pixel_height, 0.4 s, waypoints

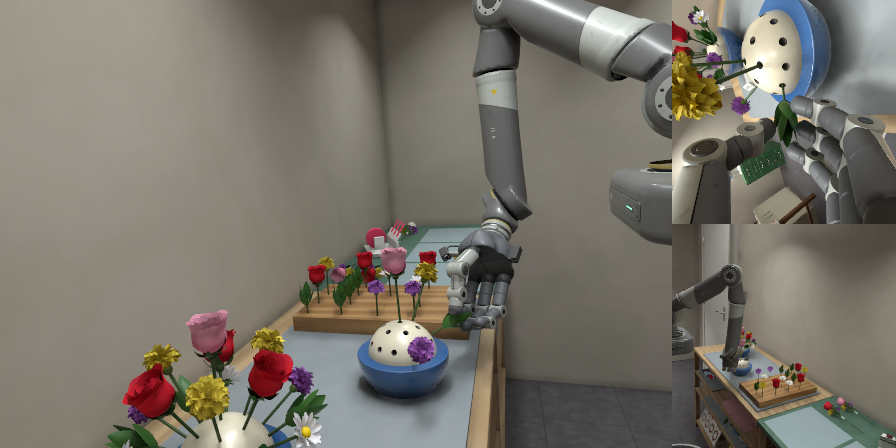R 196 303 783, -53 56 -63, 47 82 34, 23, tips 0 -21 175, 30 16 177, 0 24 179, -30 15 176. Base. Camera 426, -1 16 99, 100 9 0

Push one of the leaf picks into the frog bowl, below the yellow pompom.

R461312121500500500504t500498500i500503500m500503500r500503500 B500500500
